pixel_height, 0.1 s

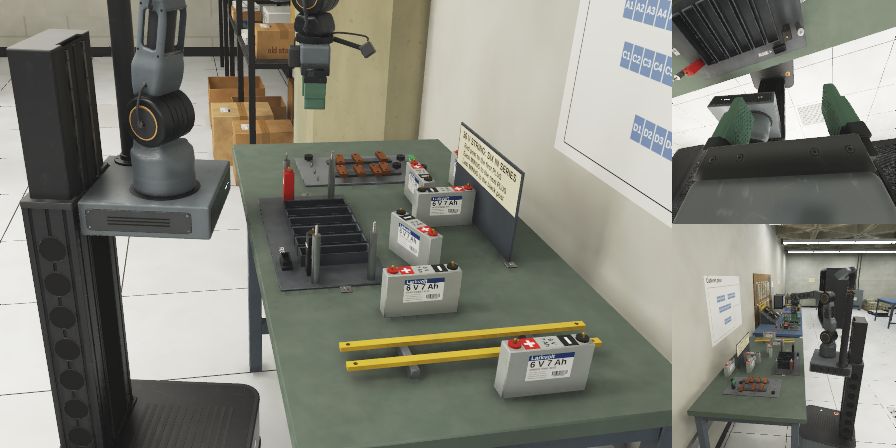R -30 350 1322, 0 100 0, 8 0 -100, 85. Base. Camera 739, 2 42 91, 100 -4 0

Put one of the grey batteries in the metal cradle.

R326109360500473500469
